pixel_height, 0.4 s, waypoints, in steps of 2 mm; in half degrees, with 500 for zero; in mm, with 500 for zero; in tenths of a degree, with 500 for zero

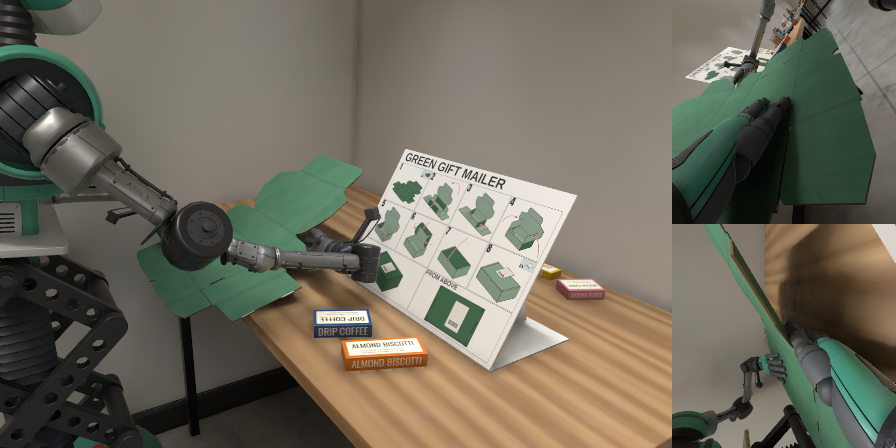R -110 387 1086, -92 -31 23, 2 55 83, 27, tips 54 105 74, 26 141 100, 4 153 102, -18 145 97, -39 120 89. L -369 529 1260, 39 92 -8, -69 35 64, 38, tips 62 -100 77, 27 -147 93, 3 -158 96, -18 -149 92, -40 -124 84. Base. Camera 1265, 0 32 95, 100 -1 0

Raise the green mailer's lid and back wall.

R279232437507491486501t503499501i500503495m500500500r500500500l499503495 L183267357489498520482t495496498i499506507m503509511r501504506l500499500 B500500500
